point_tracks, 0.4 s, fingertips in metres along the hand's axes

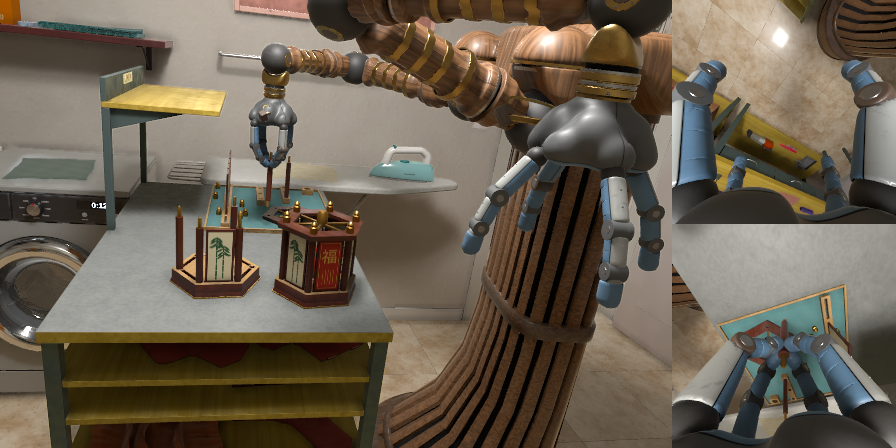R -188 -180 1458, -10 94 34, -60 -33 73, 9, tips 0 -14 178, 14 0 178, 0 14 178, -15 0 178. L 273 31 615, -11 94 33, -2 -33 94, 195, tips 0 110 179, 110 0 179, 0 -110 179, -110 0 179. Base. Camera 544, 10 -94 -33
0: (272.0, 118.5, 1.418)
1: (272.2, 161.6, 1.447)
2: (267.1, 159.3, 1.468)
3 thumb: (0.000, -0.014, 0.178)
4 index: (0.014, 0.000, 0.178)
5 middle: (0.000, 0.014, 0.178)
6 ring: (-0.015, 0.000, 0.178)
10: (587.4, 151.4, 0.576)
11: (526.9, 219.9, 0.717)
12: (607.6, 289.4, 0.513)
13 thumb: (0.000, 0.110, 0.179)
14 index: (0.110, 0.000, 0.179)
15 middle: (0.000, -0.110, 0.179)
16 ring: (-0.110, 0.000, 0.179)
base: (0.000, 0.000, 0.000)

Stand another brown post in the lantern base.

0: (268.2, 126.4, 1.324)
1: (267.3, 172.1, 1.356)
2: (263.8, 170.2, 1.371)
3 thumb: (0.000, 0.007, 0.164)
4 index: (-0.018, 0.000, 0.155)
5 middle: (0.000, -0.018, 0.155)
6 ring: (0.018, 0.000, 0.155)
10: (587.7, 151.8, 0.575)
11: (527.0, 220.1, 0.716)
12: (607.7, 290.0, 0.513)
